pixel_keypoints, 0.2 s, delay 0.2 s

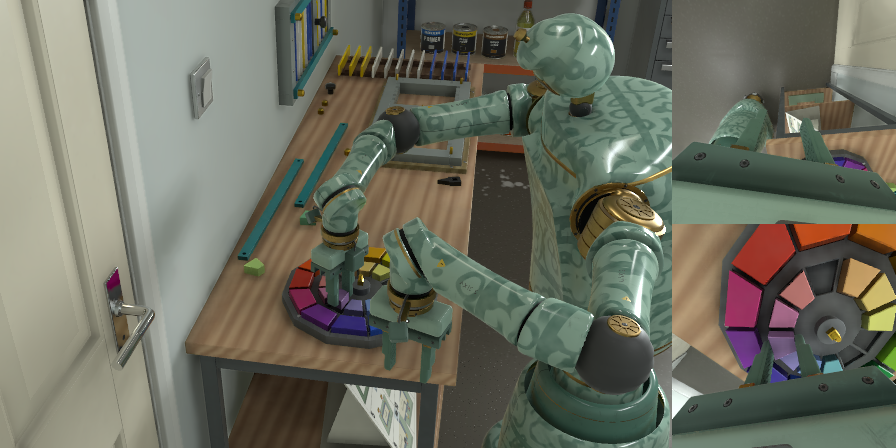R 8 132 1541, 0 85 53, 65 -41 64, 30. L 107 214 1221, 1 85 53, -87 -26 42, 48. Base. Camera 973, -1 -85 -53

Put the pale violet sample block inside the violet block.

R503535506493624503514602507 L574616500 B500500500
